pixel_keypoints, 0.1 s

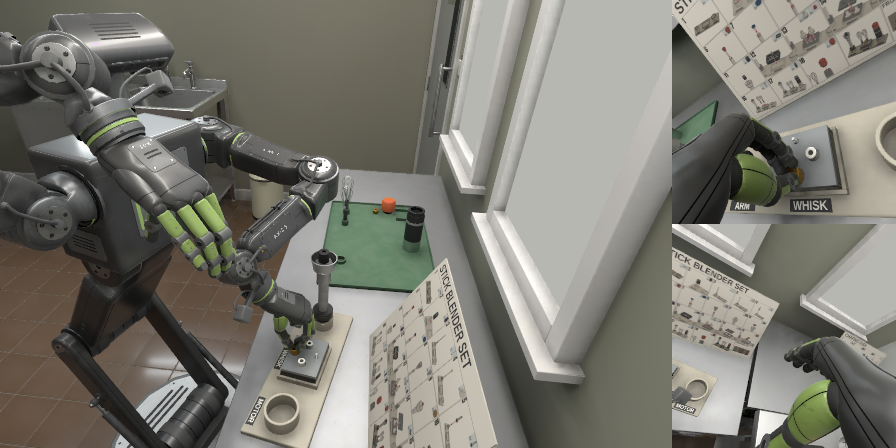R -182 27 488, -3 86 51, 92 23 -32, 96, tips 15 -12 123, 21 106 124, 4 106 125, -13 107 122, -28 104 102. L -88 254 841, -3 86 50, -99 3 -11, 1, tips 16 -39 124, 24 -56 125, 6 -53 124, -10 -40 66, -21 -39 59. Base. Camera 721, 3 -86 -51

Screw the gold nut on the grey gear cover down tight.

R337394500317515500392549500 L456613504452675510464680498t499501500i500500499m500496503r500500500l500500500 B500500500
